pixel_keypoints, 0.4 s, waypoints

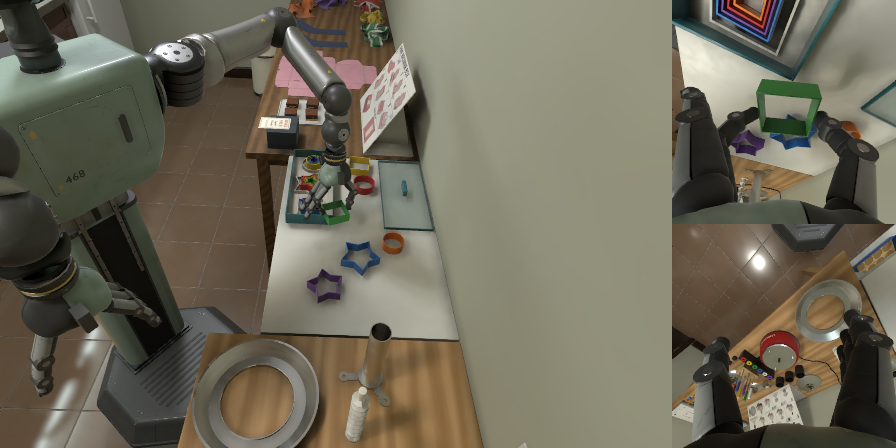R -336 170 574, -5 71 70, 62 -53 58, 126, tips 0 -75 145, 23 74 147, 0 74 147, -23 74 147. L -4 -47 1186, -2 84 55, 93 -19 31, 62, tips 0 43 145, 23 -92 138, 0 -36 147, -23 -93 137. Base. Camera 896, 5 -71 -70

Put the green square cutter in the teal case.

R227603500210736500308627500 L480398538489453528467453542t500497500i500495496m500503499 B500500500
